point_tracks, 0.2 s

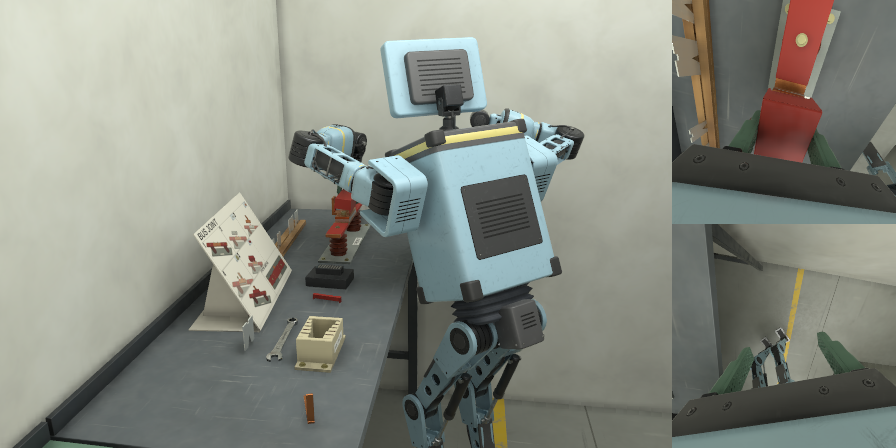R 522 -176 2276, 3 95 30, 98 -8 15, 89. L 45 -91 2219, -8 95 31, 97 14 -18, 57. Base. Camera 724, -4 -96 -29
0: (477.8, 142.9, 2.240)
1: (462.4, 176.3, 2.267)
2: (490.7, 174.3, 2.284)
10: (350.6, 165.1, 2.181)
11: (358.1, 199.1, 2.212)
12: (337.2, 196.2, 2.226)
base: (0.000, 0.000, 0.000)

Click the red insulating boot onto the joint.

0: (477.9, 143.0, 2.240)
1: (462.5, 176.3, 2.267)
2: (490.8, 174.3, 2.284)
10: (352.5, 168.7, 2.184)
11: (357.2, 202.7, 2.217)
12: (338.9, 199.3, 2.228)
